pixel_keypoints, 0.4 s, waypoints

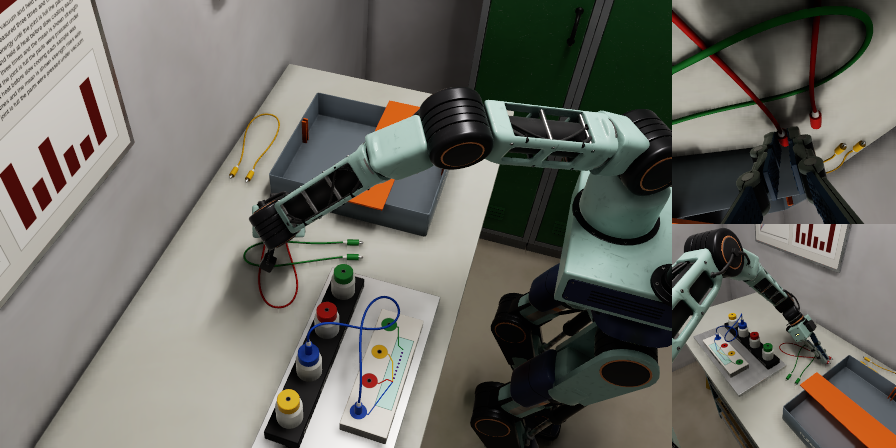R -108 -14 1451, -2 -5 100, -100 1 -2, 11. Base. Camera 1105, 0 -67 -74

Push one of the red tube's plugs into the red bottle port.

R459398458454423460444418458 B500500500
